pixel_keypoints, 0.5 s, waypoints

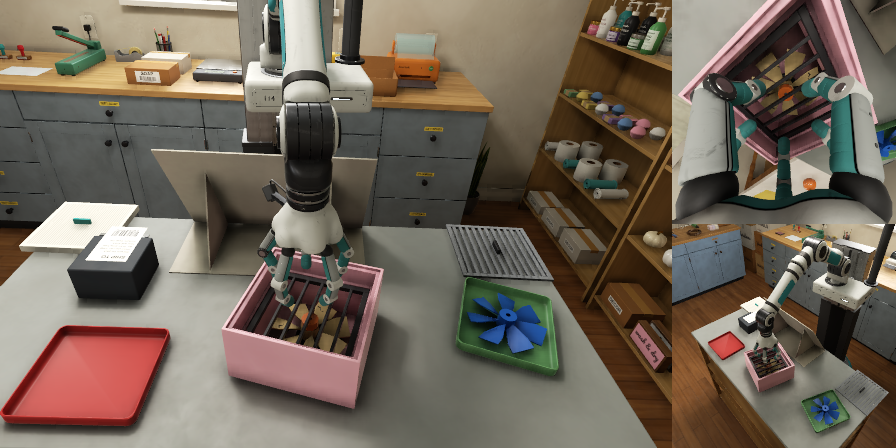R -47 91 669, -5 82 56, 97 18 -17, 77, tips 0 -46 147, 44 -14 147, 28 37 147, -27 37 147, -44 -14 147. Base. Camera 599, 5 -83 -56

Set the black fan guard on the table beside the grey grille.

R477524532449603529504621528t500501500i500500500m500499500r500500500l501500500 B500500500
